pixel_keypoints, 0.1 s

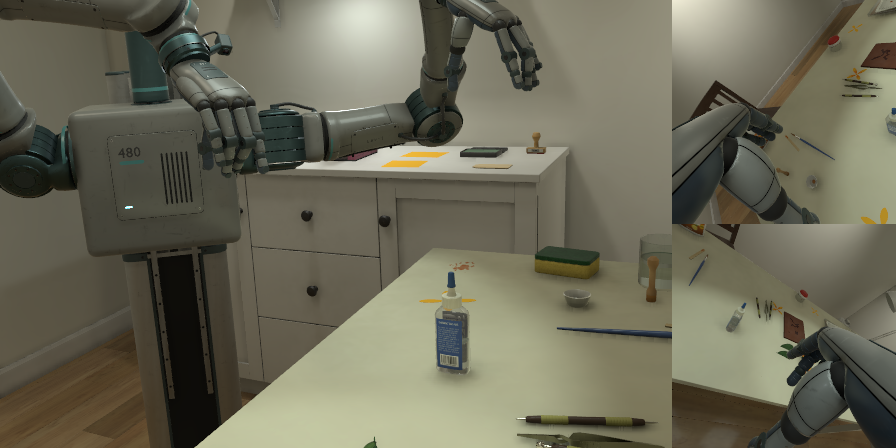R -129 -76 892, 6 97 24, 70 13 -70, 80, tips 15 -10 122, 18 103 119, 4 66 117, -13 70 120, -27 81 105. L 211 -199 990, 6 97 24, -70 -13 70, 93, tips 15 10 122, 21 -103 119, 4 -105 123, -13 -106 119, -28 -102 98. Camera 400, -6 -97 -24

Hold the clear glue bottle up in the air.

R388264500378406494418412506t500500500i498500500m502471471r504462462l509452467 L647155500
